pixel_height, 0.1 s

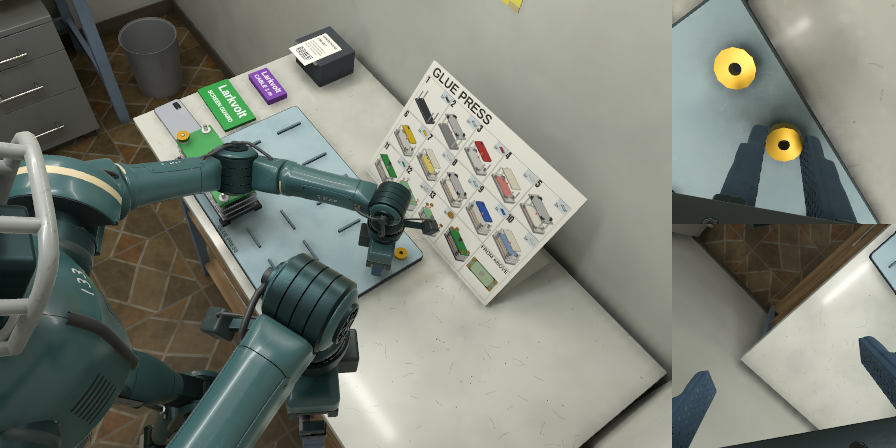R -4 618 195, 0 100 0, -7 0 100, 110. L 126 1012 571, 0 100 -1, -19 -1 -98, 27. Base. Camera 1054, 3 84 55, 100 -4 0

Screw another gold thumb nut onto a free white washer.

R309383437 L371256057500488500494 B500500500
